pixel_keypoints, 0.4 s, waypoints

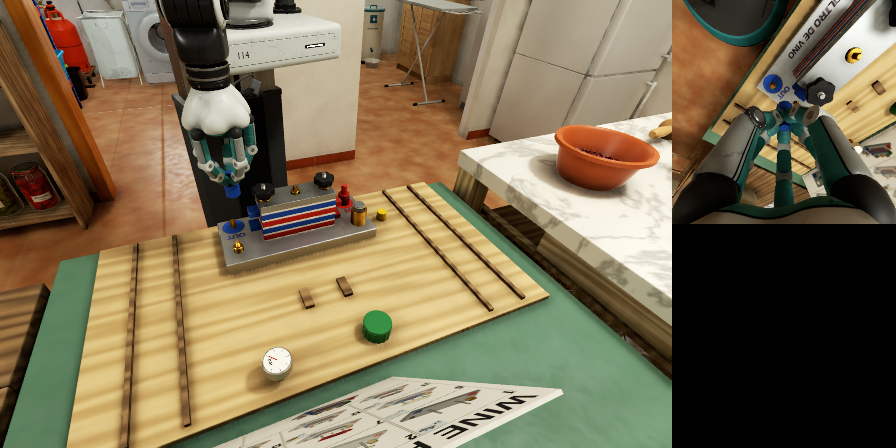R -184 -87 592, -2 78 63, 16 62 -77, 7, tips 0 -10 147, 11 -3 146, 7 10 147, -7 10 147, -11 -3 147. Base. Camera 481, 3 -78 -63

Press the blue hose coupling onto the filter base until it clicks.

R379372594392456577390465588t500516490i481506487m486481485r513481485l522507485
